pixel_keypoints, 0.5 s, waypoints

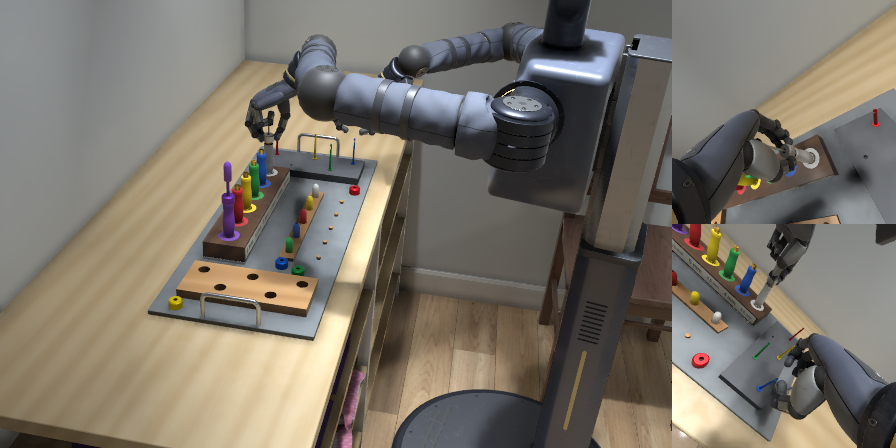R 40 -210 1883, -17 85 49, -99 -15 -8, 12, tips 18 28 106, 17 67 108, 6 43 74, -10 40 66, -22 39 59. L -147 -196 1760, -4 89 46, 100 6 -3, 16, tips 17 -32 124, 24 -63 125, 6 -63 125, -10 -40 62, -21 -39 56. Base. Camera 854, 5 -87 -50

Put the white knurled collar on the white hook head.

R525295500524368500508364500t500500500i500500500m500500499r500500500l500500500 L433288500433369496429363505t498487496i498508497m500504498r500499496l500500497 B500500500
